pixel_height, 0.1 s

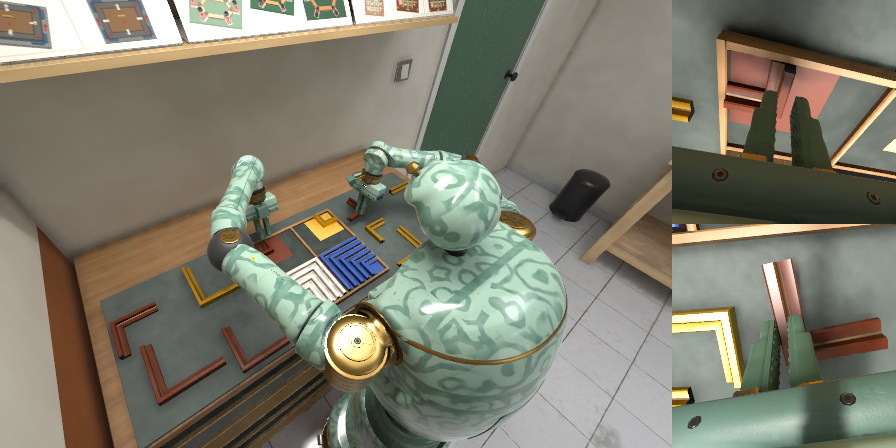R 138 715 786, -14 98 -15, -71 0 70, 9. L -175 703 639, 16 96 -22, 79 0 61, 13. Base. Camera 773, 5 71 70, 100 -7 0

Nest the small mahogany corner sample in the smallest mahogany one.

R359206073500500500491 L261231085500496500507
